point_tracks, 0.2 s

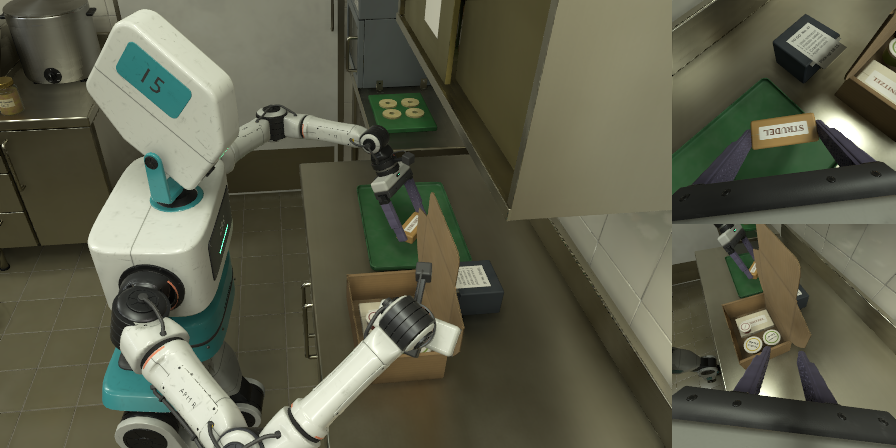R 165 196 1058, 26 22 94, 90 31 -32, 48. L 206 2 1581, 41 85 34, -53 52 -67, 109. Base. Camera 1916, 0 -79 -61
0: (417.7, 327.3, 0.945)
1: (408.4, 324.0, 1.068)
2: (443.7, 337.8, 1.047)
10: (394.1, 185.5, 1.541)
11: (400.0, 236.8, 1.538)
12: (421.1, 211.8, 1.624)
base: (0.000, 0.000, 0.000)

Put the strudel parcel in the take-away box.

0: (444.7, 336.1, 0.951)
1: (428.0, 338.1, 1.072)
2: (464.6, 348.4, 1.054)
10: (385.4, 189.0, 1.509)
11: (387.2, 240.3, 1.509)
12: (413.0, 220.3, 1.578)
